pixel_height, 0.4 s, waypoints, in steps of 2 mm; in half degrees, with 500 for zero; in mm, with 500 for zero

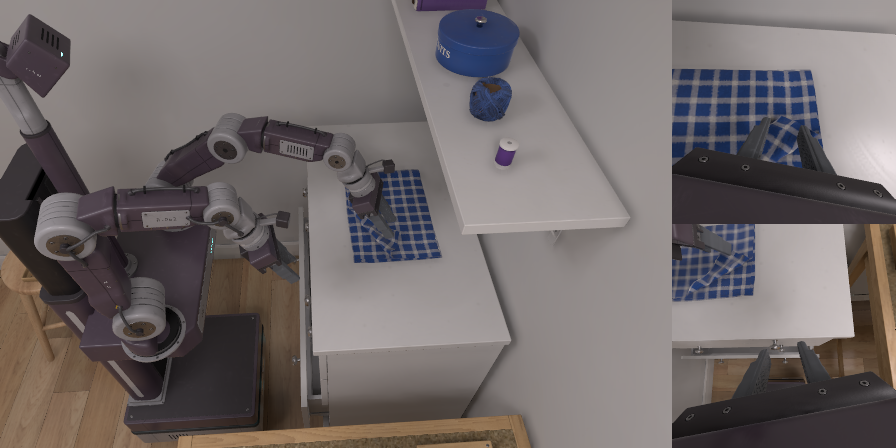R -102 865 602, 41 91 11, 26 0 -97, 42. L 136 926 776, 49 87 -10, -19 0 -98, 42. Camera 1842, 0 76 65, 100 0 0

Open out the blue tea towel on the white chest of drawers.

R289267488 L371230463500508500500
